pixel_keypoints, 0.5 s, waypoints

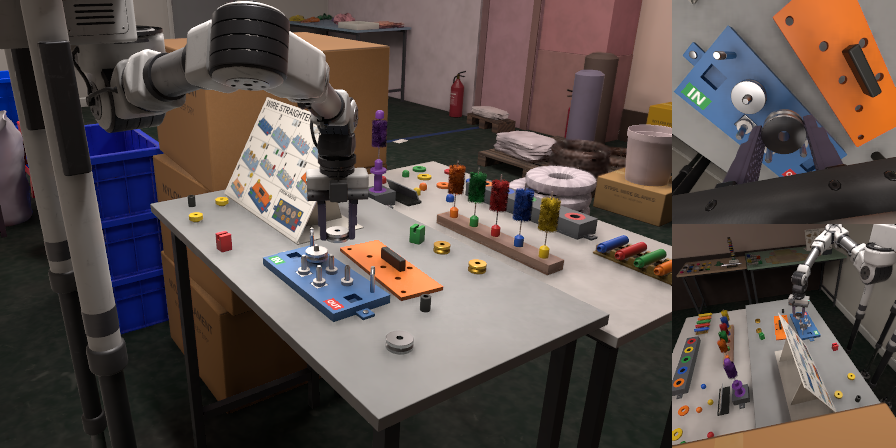R 3 16 1167, 1 92 38, 100 -3 6, 43. Base. Camera 550, 0 -93 -38

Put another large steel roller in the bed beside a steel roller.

R494430488480522489509521488
